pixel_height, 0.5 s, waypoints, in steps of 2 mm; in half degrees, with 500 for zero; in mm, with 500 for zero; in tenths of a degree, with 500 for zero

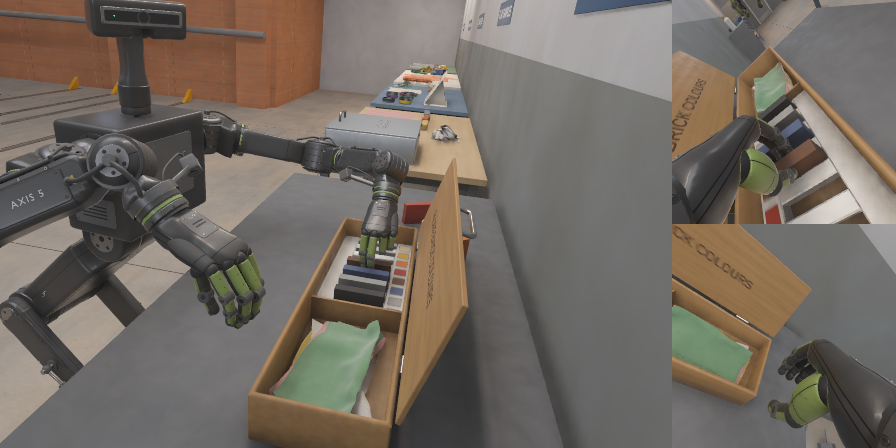R -113 348 512, 15 99 -6, 93 -16 -33, 37, tips 15 21 124, 21 73 126, 4 73 125, -13 73 121, -28 75 110. L 110 482 926, 0 100 -6, 24 6 97, 14, tips 15 -33 124, 23 -62 125, 6 -62 125, -10 -43 56, -22 -42 51. Base. Camera 1357, 3 39 92, 100 -7 0

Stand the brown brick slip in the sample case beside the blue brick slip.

R230306505500500500499t500500500i500500500m500500500r500500500l501500500 L368259438500500500507t500504500i500497500m500497500r500501501l501501500 B500499500
